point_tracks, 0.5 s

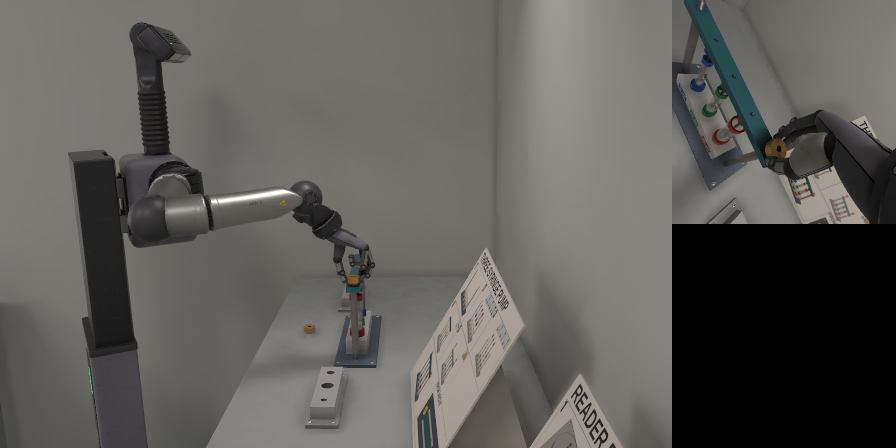R 34 111 1431, 3 98 21, 97 -8 24, 21, tips 12 23 104, 20 56 105, 6 57 105, -8 34 50. Base. Camera 604, -4 -98 -21
0: (350.0, 219.7, 1.406)
1: (342.0, 276.9, 1.426)
2: (360.8, 275.0, 1.436)
3: (0.012, 0.023, 0.104)
4: (0.020, 0.056, 0.105)
5: (0.006, 0.057, 0.105)
6: (-0.008, 0.034, 0.050)
base: (0.000, 0.000, 0.000)

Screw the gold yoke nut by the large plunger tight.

0: (349.9, 219.7, 1.405)
1: (348.1, 274.4, 1.442)
2: (355.5, 277.2, 1.421)
3: (0.014, 0.034, 0.102)
4: (0.019, 0.049, 0.104)
5: (0.005, 0.051, 0.103)
6: (-0.008, 0.034, 0.048)
